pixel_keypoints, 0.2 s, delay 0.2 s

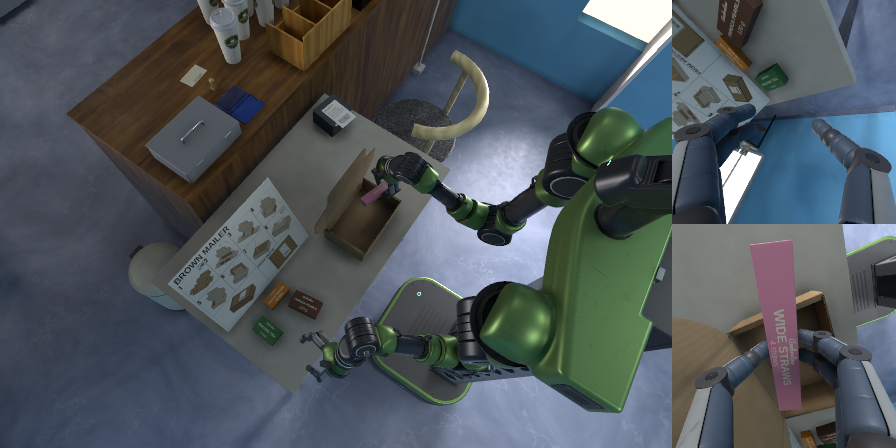R 161 -125 1412, -3 38 92, 62 73 -28, 25, tips 0 -22 145, 12 21 147, -12 21 146. L -75 361 1153, -65 10 76, 11 99 -3, 61, tips 0 40 145, 12 -39 146, -12 -39 146. Base. Camera 2170, 4 -39 -92

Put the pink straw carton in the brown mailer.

R533451492526473490533480495t500508498i500492498m500493498 L500702500474716500471668500t500500500i500501500m500500500 B500500500
